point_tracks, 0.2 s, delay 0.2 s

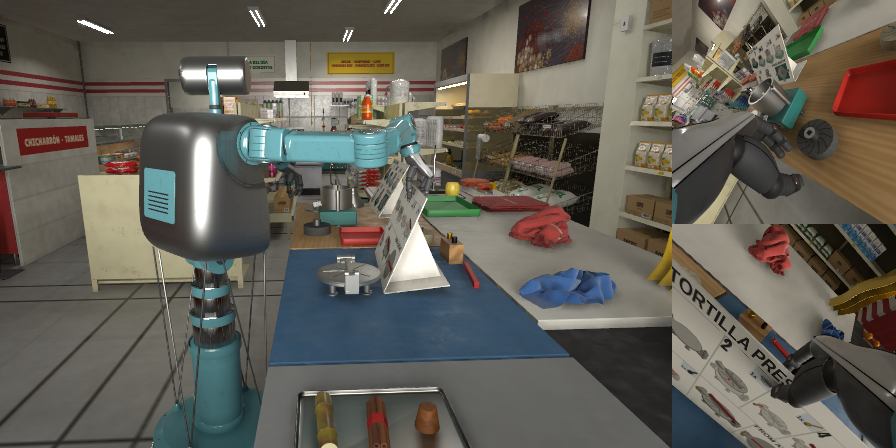R 245 -90 1487, -31 93 21, 95 30 8, 0, tips 15 40 124, 24 54 126, 6 53 125. L -175 -126 1927, 0 97 23, -48 21 -85, 35, tips 15 -22 124, 23 -72 126, 6 -72 125. Base. Camera 504, -1 -97 -23
0: (424.3, 159.3, 1.462)
1: (408.2, 194.0, 1.486)
2: (414.0, 195.9, 1.488)
3: (0.015, 0.040, 0.124)
4: (0.024, 0.054, 0.126)
5: (0.006, 0.053, 0.125)
10: (292.3, 163.8, 1.899)
11: (289.3, 193.7, 1.903)
12: (296.7, 191.7, 1.950)
13: (0.015, -0.022, 0.124)
14: (0.023, -0.072, 0.126)
15: (0.006, -0.072, 0.125)
base: (0.000, 0.000, 0.000)

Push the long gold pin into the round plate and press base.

0: (420.2, 140.2, 1.448)
1: (405.5, 176.1, 1.474)
2: (411.5, 177.8, 1.475)
3: (0.021, 0.077, 0.103)
4: (0.019, 0.034, 0.115)
5: (0.005, 0.035, 0.114)
10: (292.3, 163.8, 1.899)
11: (289.3, 193.7, 1.903)
12: (296.7, 191.7, 1.951)
